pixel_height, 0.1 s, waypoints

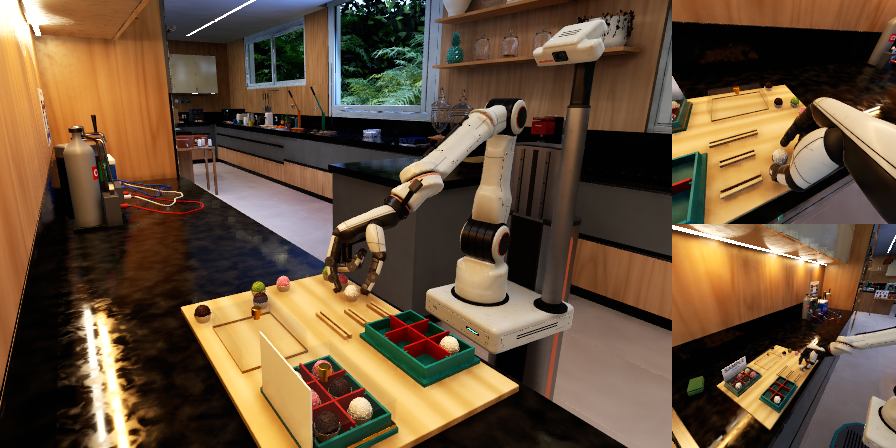R 33 381 862, -12 86 -50, -99 -4 17, 21, tips 21 37 176, 21 97 178, 9 62 105, -14 57 94, -30 56 84. Camera 425, 0 27 96, 100 0 0

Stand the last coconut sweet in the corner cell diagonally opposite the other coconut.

R351284045500502500489t500507500i500490500m500501500r500500500l500500500
